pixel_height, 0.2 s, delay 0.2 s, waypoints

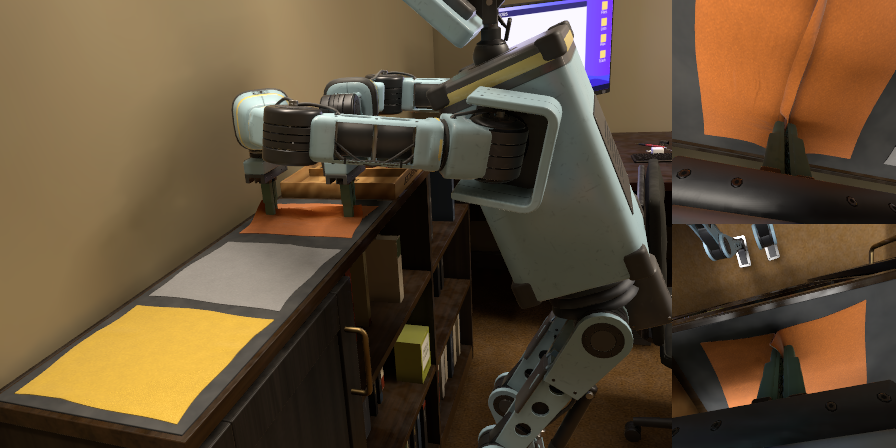R -11 405 1243, 0 100 0, -36 0 -93, 2. L -183 405 1310, -1 100 0, -36 0 -93, 2. Base. Camera 429, -3 33 94, 100 10 0

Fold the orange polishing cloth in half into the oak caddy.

R346185079500501500498 L267184078500501499498 B500500500
